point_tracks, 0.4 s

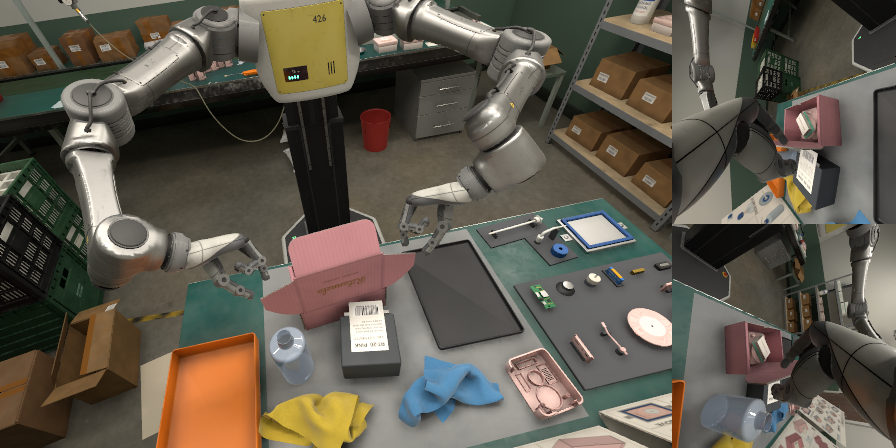R -156 115 622, 55 74 37, 52 -66 54, 16, tips 15 28 134, 16 74 135, 7 47 79, -11 44 71. L 164 40 654, -23 93 30, 85 34 -41, 15, tips 15 -28 134, 16 -73 135, 7 -47 80, -11 -43 71. Base. Camera 733, -9 -69 -72
0: (211.3, 237.1, 0.578)
1: (248.2, 289.3, 0.613)
2: (260.5, 275.2, 0.632)
3: (0.015, 0.028, 0.134)
4: (0.016, 0.074, 0.135)
5: (0.007, 0.047, 0.079)
6: (-0.011, 0.044, 0.071)
10: (434.2, 186.0, 0.618)
11: (423.6, 245.8, 0.647)
12: (407.2, 239.5, 0.661)
13: (0.015, -0.028, 0.134)
14: (0.016, -0.073, 0.135)
15: (0.007, -0.047, 0.080)
16: (-0.011, -0.043, 0.071)
base: (0.000, 0.000, 0.000)

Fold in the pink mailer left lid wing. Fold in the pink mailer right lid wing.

0: (211.1, 242.6, 0.570)
1: (250.0, 294.5, 0.604)
2: (261.7, 279.8, 0.625)
4: (0.016, 0.073, 0.135)
6: (-0.011, 0.043, 0.070)
10: (431.7, 182.8, 0.628)
11: (423.8, 242.7, 0.652)
12: (407.2, 237.4, 0.665)
13: (0.014, -0.029, 0.134)
14: (0.016, -0.073, 0.136)
15: (0.006, -0.047, 0.080)
